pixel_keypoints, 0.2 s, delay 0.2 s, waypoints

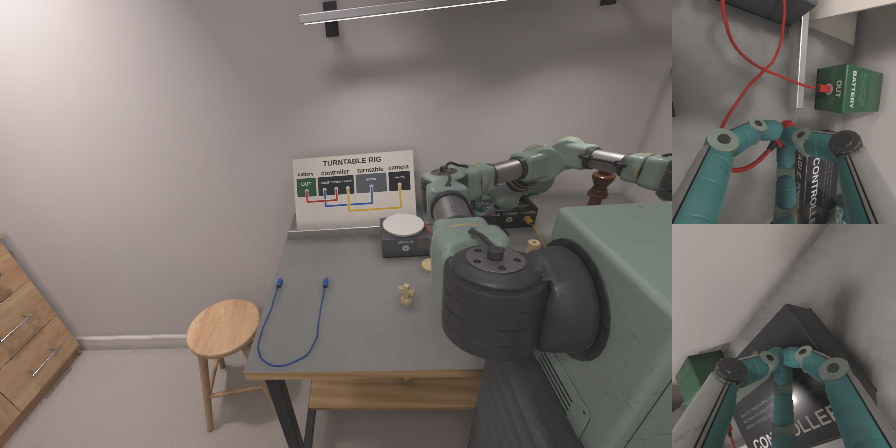R 614 -102 1104, -4 38 92, 21 91 -36, 0, tips 0 -6 147, 5 2 146, -5 2 146. L 433 -38 981, -21 46 86, -54 -79 29, 3, tips 0 5 142, 11 -3 145, -11 -5 144. Base. Camera 629, -10 -85 -51

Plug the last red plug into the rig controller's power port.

R701430505676448510682467499t500525483i471484475m528485476 L693476518671488529674503526t500500501i468505477m530505479 B500500500
